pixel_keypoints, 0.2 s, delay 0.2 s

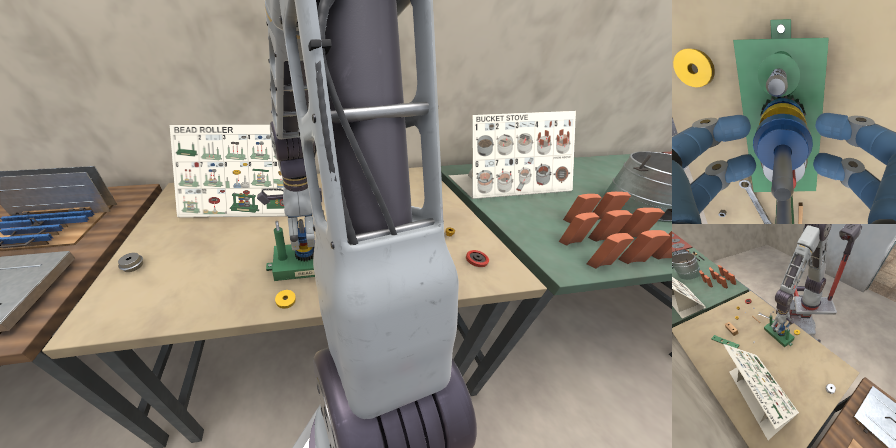R -84 33 677, 1 80 60, -14 -60 79, 49, tips 18 -33 131, 18 32 131, -18 32 131, -18 -32 131. Head -56 37. Camera 530, 0 -80 -60

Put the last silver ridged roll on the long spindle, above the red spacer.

R452430452t500500500i500500500m500500500r500500500 E501500
